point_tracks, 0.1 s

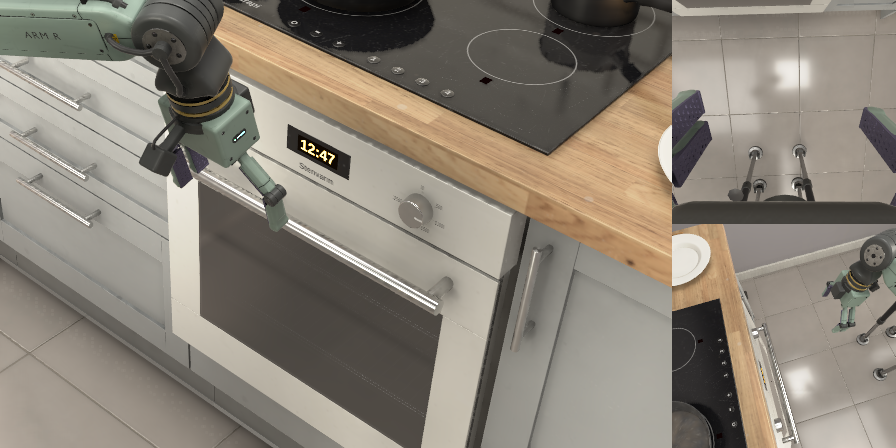R -109 -27 1205, 14 64 75, 75 42 -50, 120. Camera 1671, 6 -78 -62
0: (208.3, 118.8, 1.115)
1: (188.9, 172.2, 1.240)
2: (281.0, 225.9, 1.170)

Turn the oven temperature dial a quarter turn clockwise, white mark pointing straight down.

0: (225.8, 140.1, 1.138)
1: (219.5, 178.4, 1.271)
2: (309.7, 230.8, 1.199)
